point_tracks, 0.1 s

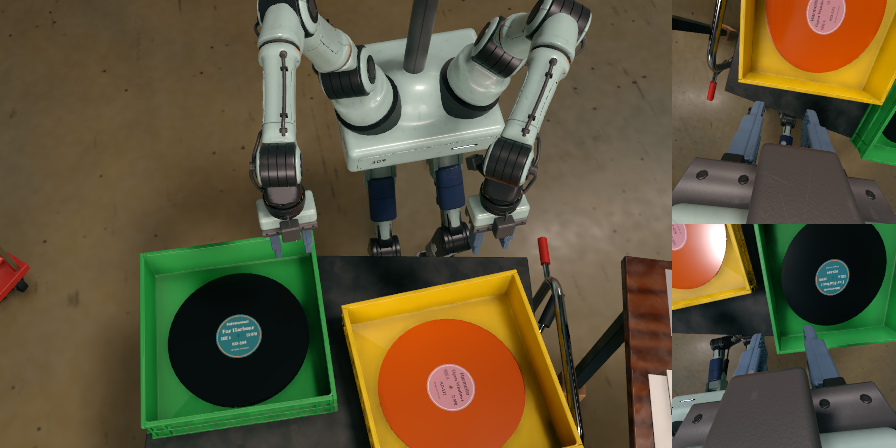R -79 39 1281, 4 58 81, -98 18 -8, 43. L 279 33 1297, 4 58 81, -98 18 -8, 44. Camera 1466, -2 -50 -87
0: (284.8, 204.7, 1.184)
1: (308.6, 241.5, 1.284)
2: (274.0, 247.9, 1.279)
10: (497.9, 201.2, 1.200)
11: (471.4, 244.2, 1.295)
12: (505.3, 237.8, 1.300)

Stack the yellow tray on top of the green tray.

0: (303.5, 231.7, 1.211)
1: (327.0, 271.8, 1.302)
2: (292.9, 278.2, 1.297)
10: (514.2, 225.1, 1.224)
11: (489.7, 271.3, 1.312)
12: (523.2, 264.8, 1.316)
